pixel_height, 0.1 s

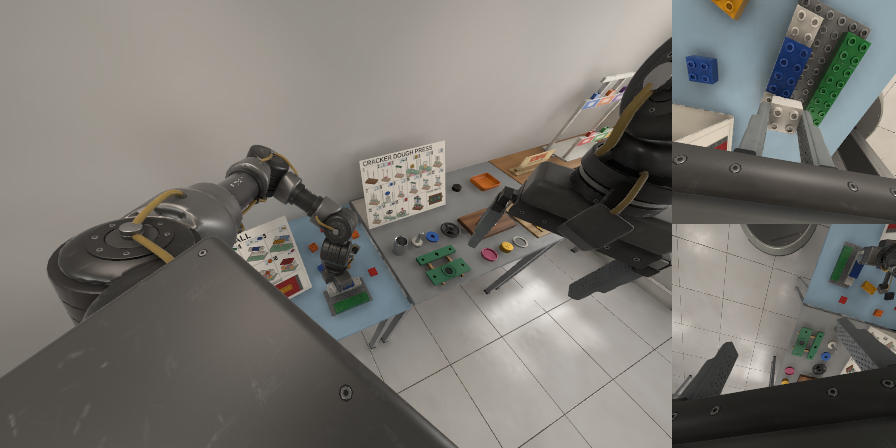R 247 256 151, 0 100 0, -78 0 62, 110. L 1 719 334, 0 100 0, 52 0 -86, 30. Base. Camera 806, 0 77 64, 100 0 0

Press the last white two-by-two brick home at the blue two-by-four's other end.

L348277087500512500486 B500500500
